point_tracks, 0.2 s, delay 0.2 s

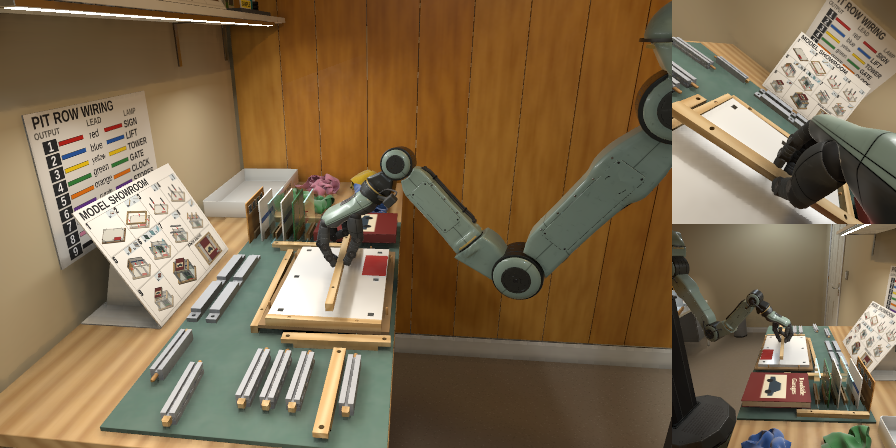R 11 81 1147, -1 94 35, -99 -6 13, 10, tips 19 42 148, 30 71 150, 8 71 149, -14 52 67. Base. Camera 581, -3 -93 -36
0: (340.2, 209.1, 1.105)
1: (346.0, 257.8, 1.145)
2: (333.2, 256.9, 1.149)
3: (0.019, 0.042, 0.148)
4: (0.030, 0.071, 0.150)
5: (0.008, 0.071, 0.149)
6: (-0.014, 0.052, 0.067)
base: (0.000, 0.000, 0.000)

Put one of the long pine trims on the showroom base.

0: (380.7, 213.9, 1.096)
1: (383.0, 263.0, 1.135)
2: (374.4, 262.4, 1.138)
3: (0.022, 0.063, 0.141)
4: (0.029, 0.059, 0.146)
5: (0.007, 0.062, 0.145)
